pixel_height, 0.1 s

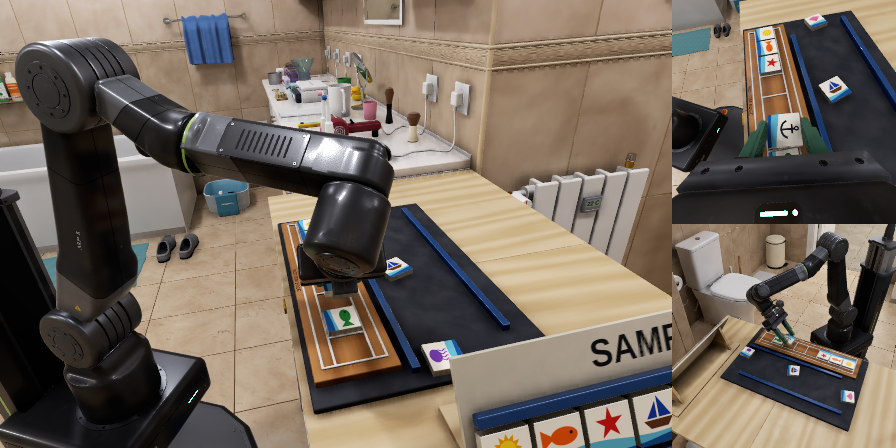R -17 356 521, -7 72 69, 99 0 10, 47. Base. Camera 430, -3 45 89, 100 6 0

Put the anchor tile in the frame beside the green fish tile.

R333282061500489500490 B500500500
